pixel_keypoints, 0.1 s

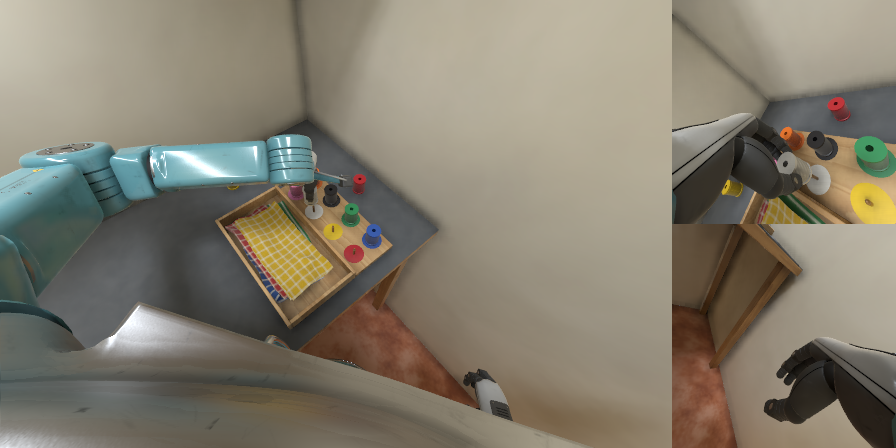R 296 380 591, 3 45 89, 28 -86 42, 34, tips 15 22 125, 21 71 125, 4 71 126. L -60 -80 623, 0 53 85, 7 85 -53, 27, tips 15 -25 124, 21 -67 125, 4 -66 126. Base. Camera 1366, 0 -53 -85

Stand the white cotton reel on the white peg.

R659767500631773502632736498t500500500i500500500m500500500 L470393505476459511475443498t501489498i500507498m500504499 B500500500
